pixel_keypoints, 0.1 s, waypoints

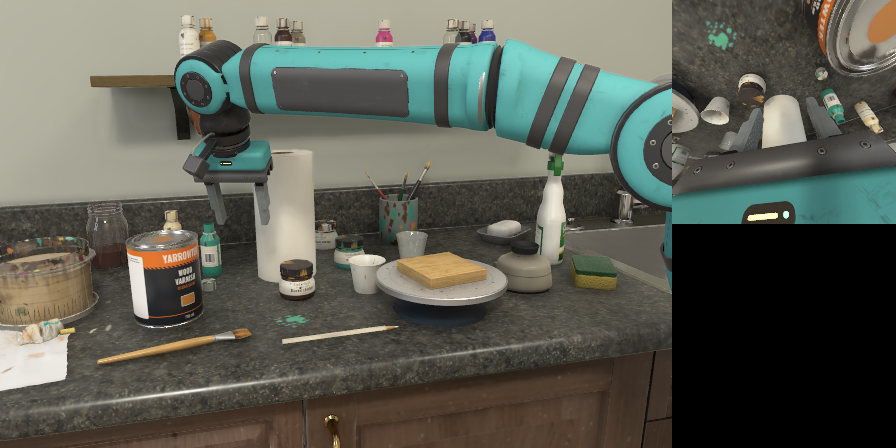R -148 -13 853, 7 82 57, -99 -1 14, 61. Camera 337, -2 -97 -24

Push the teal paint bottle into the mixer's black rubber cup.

R367397559408490555365487565
